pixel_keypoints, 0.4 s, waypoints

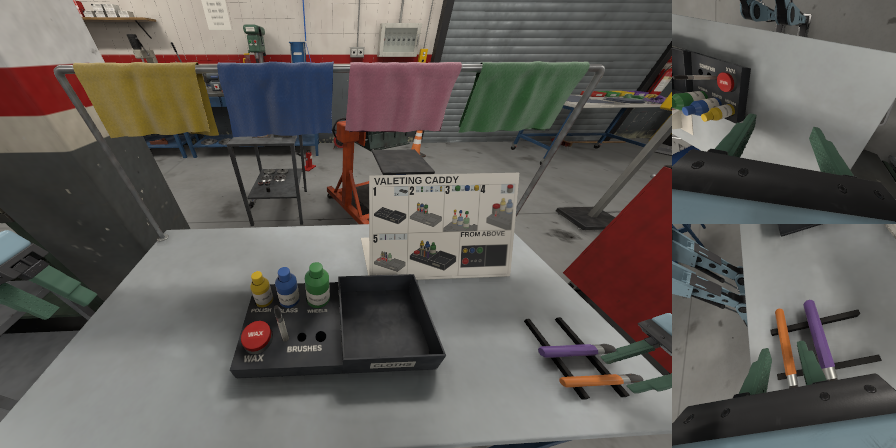R 536 276 417, -64 62 44, -4 -61 79, 37. L -426 124 350, 36 72 60, -93 31 18, 75. Base. Camera 1336, 0 -79 -62

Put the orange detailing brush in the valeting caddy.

R849699567783754567756710551 L133544500 B500500500
